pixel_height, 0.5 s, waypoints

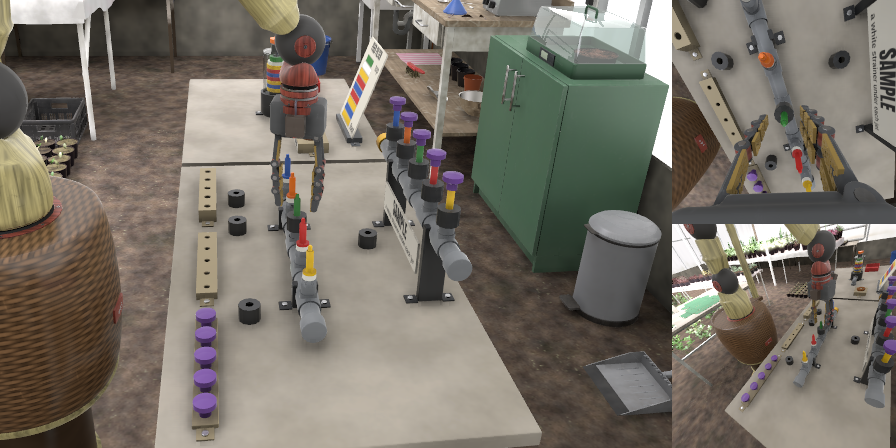R -48 556 1179, 0 100 0, 99 0 -10, 52. Camera 697, 2 46 89, 100 -4 0

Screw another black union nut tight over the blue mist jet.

R273166177501396500500
